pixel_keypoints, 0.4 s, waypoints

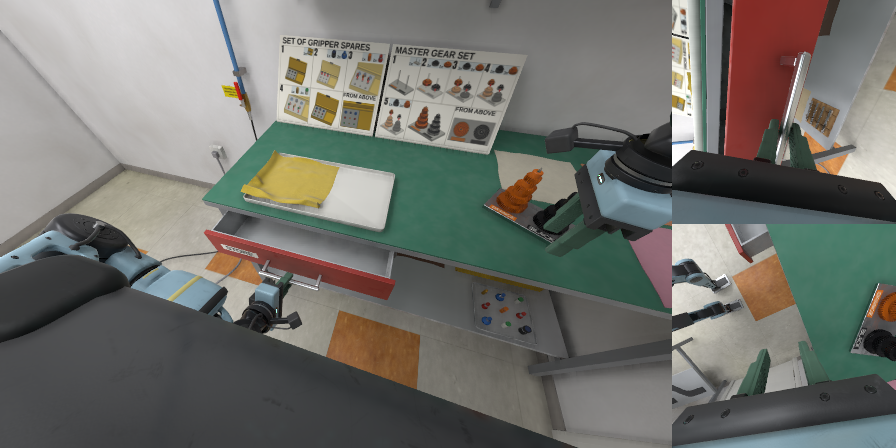R 347 19 352, 0 62 78, 45 -70 55, 41. L -132 156 617, 27 -36 89, -14 90 40, 16. Base. Head 17 52. Camera 1306, 0 -62 -78

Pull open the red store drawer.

R798427498 L399715351431650374432642383 B500500500
